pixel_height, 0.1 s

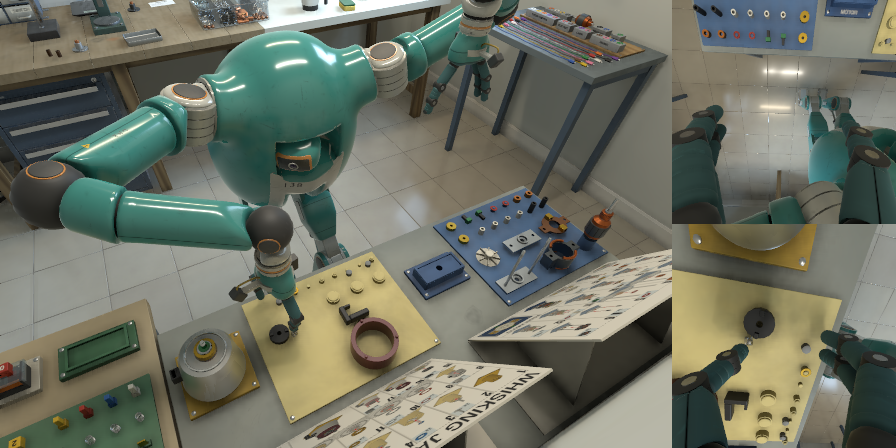R -104 666 409, -4 100 4, -64 -5 76, 80, tips 0 -49 145, 12 48 147, -12 48 147. L 273 435 803, 0 100 0, -89 0 -46, 126, tips 0 75 145, 12 -74 147, -12 -74 147. Base. Camera 709, 1 72 69, 100 -1 0

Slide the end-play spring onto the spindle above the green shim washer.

R279308036501501500500t500500501i500500500m500499500 L455099274
